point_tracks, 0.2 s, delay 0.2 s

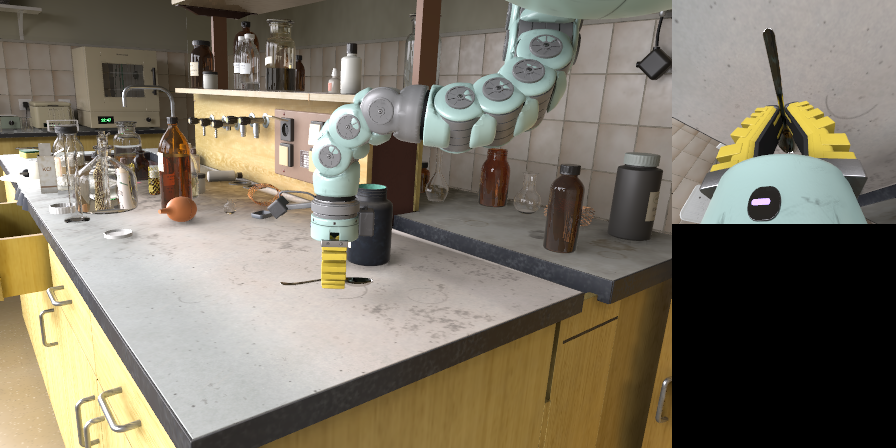R -4 80 776, -3 97 25, 0 -25 97, 2. Camera 332, 3 -97 -25
0: (334.7, 198.0, 0.746)
1: (332.3, 279.3, 0.765)
2: (332.3, 274.0, 0.787)

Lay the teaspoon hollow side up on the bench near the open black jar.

0: (318.5, 186.7, 0.835)
1: (316.0, 259.3, 0.856)
2: (317.3, 255.5, 0.876)
